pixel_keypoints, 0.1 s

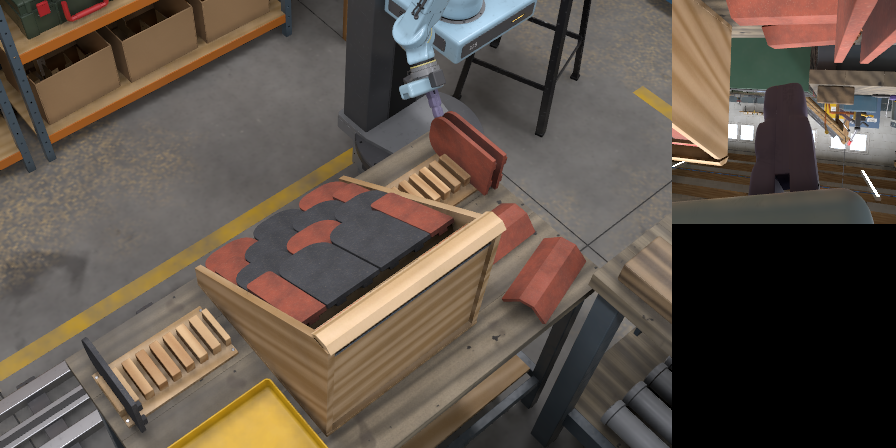R 242 -267 2107, 31 94 16, 77 -35 53, 0. Base. Camera 1723, 2 -59 -81

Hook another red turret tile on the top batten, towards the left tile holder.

R584257512596330513607323516 B500500500
